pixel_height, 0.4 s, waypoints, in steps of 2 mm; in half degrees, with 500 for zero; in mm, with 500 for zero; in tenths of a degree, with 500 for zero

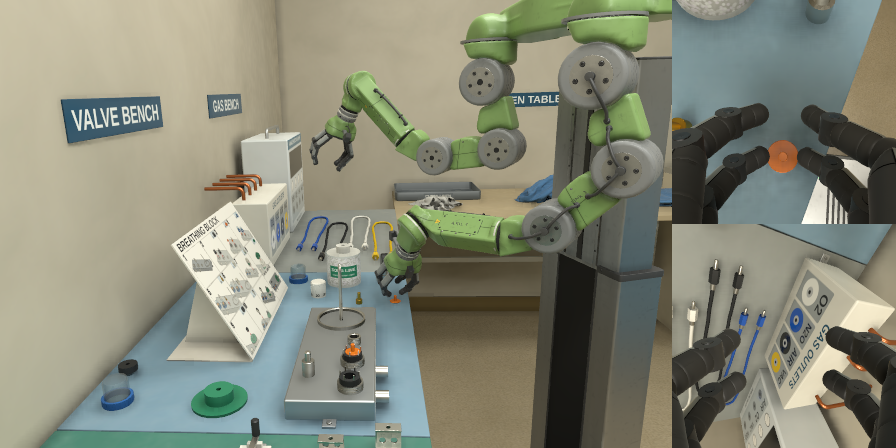R -36 209 1598, -41 87 26, -89 -33 -31, 61, tips 19 -39 146, 18 38 147, -18 38 147, -18 -39 147. L 138 518 1316, -17 82 55, 95 0 30, 23, tips 18 20 146, 18 -19 146, -18 -19 147, -18 19 147. Base. Camera 1407, -1 25 97, 100 3 0

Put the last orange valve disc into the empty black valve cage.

R326160599500500500501t500500500i500500500m500500500r500500500 L393288441500500500486t500493500i500508500m500508500r500492500 B500500500
